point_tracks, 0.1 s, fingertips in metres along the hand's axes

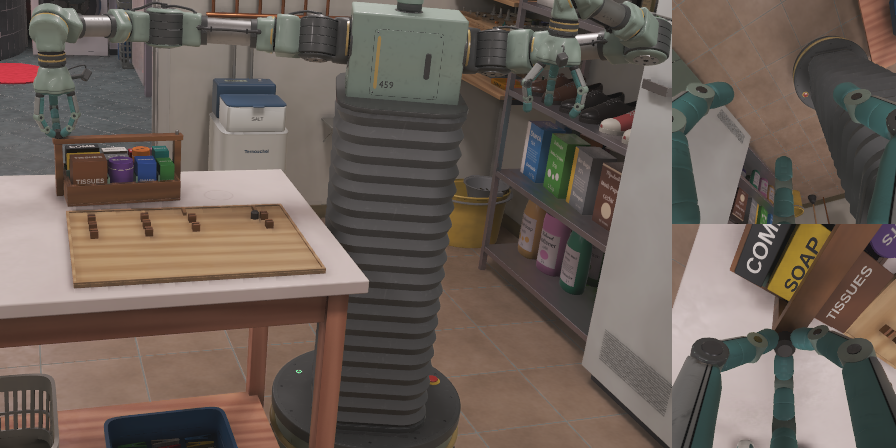R -636 -214 2047, -4 93 37, 37 36 -85, 13, tips 0 -14 146, 13 8 146, -12 7 146. L 454 -251 1906, -8 93 37, -94 6 -35, 92, tips 0 53 146, 47 -27 147, -46 -27 147. Base. Camera 1648, 8 -93 -37
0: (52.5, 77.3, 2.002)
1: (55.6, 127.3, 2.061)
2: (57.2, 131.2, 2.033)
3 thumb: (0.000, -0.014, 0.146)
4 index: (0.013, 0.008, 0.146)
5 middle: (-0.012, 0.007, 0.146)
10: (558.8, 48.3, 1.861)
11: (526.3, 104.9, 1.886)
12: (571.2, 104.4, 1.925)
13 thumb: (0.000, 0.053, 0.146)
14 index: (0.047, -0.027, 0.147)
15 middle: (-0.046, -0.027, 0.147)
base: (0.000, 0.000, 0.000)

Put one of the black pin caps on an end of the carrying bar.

0: (52.5, 77.3, 2.003)
1: (55.9, 128.0, 2.057)
2: (56.9, 130.4, 2.039)
3 thumb: (0.000, -0.007, 0.143)
4 index: (0.004, 0.001, 0.141)
5 middle: (-0.003, 0.001, 0.141)
10: (558.7, 48.2, 1.861)
11: (526.2, 104.8, 1.886)
12: (571.0, 104.3, 1.925)
15 middle: (-0.047, -0.027, 0.147)
